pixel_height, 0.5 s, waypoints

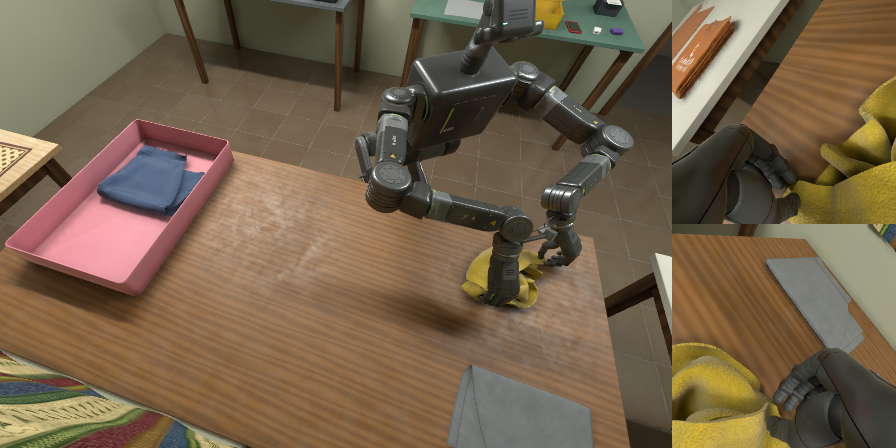R 445 817 350, -1 99 10, 5 10 -99, 13, tips 15 34 125, 21 62 126, 4 61 126, -12 62 122, -28 66 110. L 654 851 470, -7 99 7, -71 -10 69, 10, tips 15 -33 124, 21 -56 125, 4 -59 125, -12 -61 122, -27 -63 109. Base. Camera 870, 2 82 57, 100 -2 0

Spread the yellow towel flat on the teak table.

R493289054500500500487t500512499i500489499m500488499r500489500l500488500 L544258019500500500490t500493500i500509500m500510500r500510500l500512500 B500500500
